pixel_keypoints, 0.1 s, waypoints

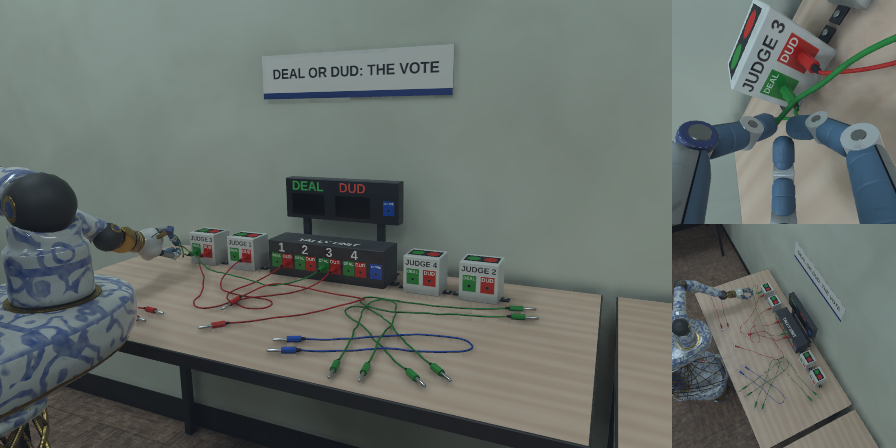R -479 73 1654, 43 15 89, -14 98 -10, 9, tips 0 -15 144, 10 5 143, -10 5 143. Base. Camera 489, -2 -98 -21

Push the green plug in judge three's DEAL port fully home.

R311528501341524501338548500t500491503i510506504m492506504
